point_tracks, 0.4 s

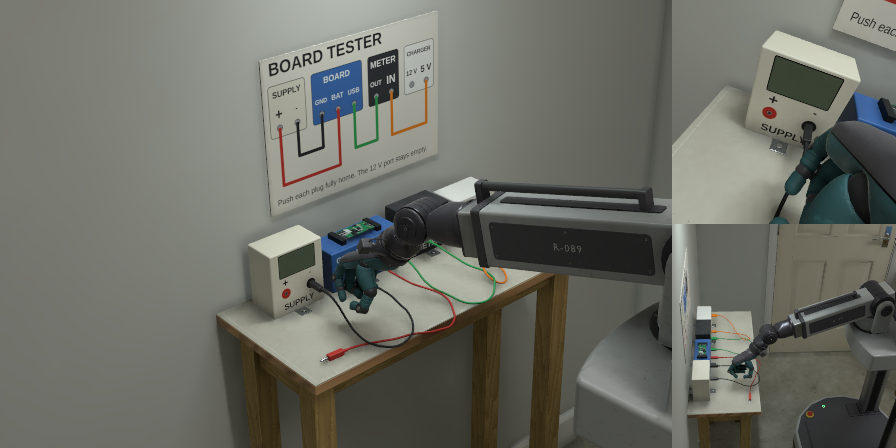R 21 145 1864, -23 94 26, -51 -34 79, 6, tips 17 30 104, 18 66 105, 7 36 86, -8 31 78, -19 33 70. Base. Camera 1041, -4 -89 -46
0: (363.6, 242.0, 1.833)
1: (350.9, 309.6, 1.853)
2: (343.0, 303.5, 1.874)
3: (0.017, 0.030, 0.104)
4: (0.018, 0.066, 0.105)
5: (0.007, 0.036, 0.086)
6: (-0.008, 0.031, 0.078)
7: (-0.019, 0.033, 0.070)
base: (0.000, 0.000, 0.000)

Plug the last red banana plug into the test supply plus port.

0: (354.0, 258.2, 1.813)
1: (348.3, 328.0, 1.828)
2: (336.9, 323.3, 1.845)
3: (0.017, 0.029, 0.104)
4: (0.017, 0.066, 0.105)
5: (0.006, 0.035, 0.086)
6: (-0.009, 0.031, 0.077)
7: (-0.018, 0.032, 0.070)
